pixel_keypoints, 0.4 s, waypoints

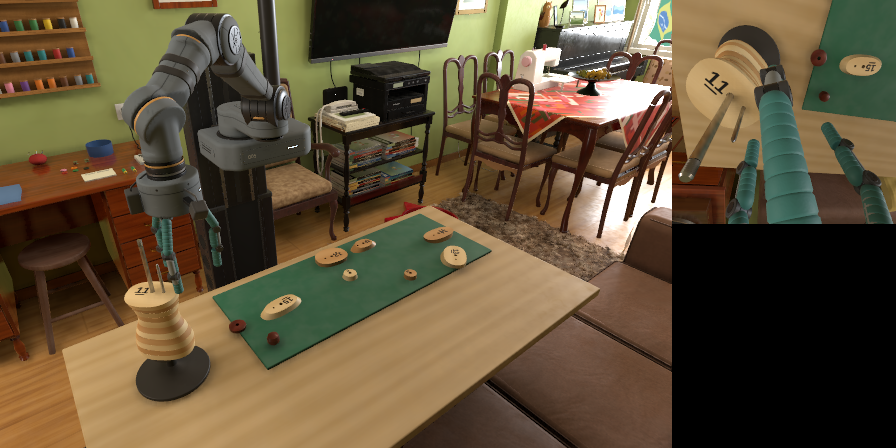R -283 88 831, 1 87 49, 1 -49 87, 98. Base. Camera 1526, -1 -87 -49

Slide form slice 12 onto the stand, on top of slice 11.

R396484601416579613396539584 B500500500
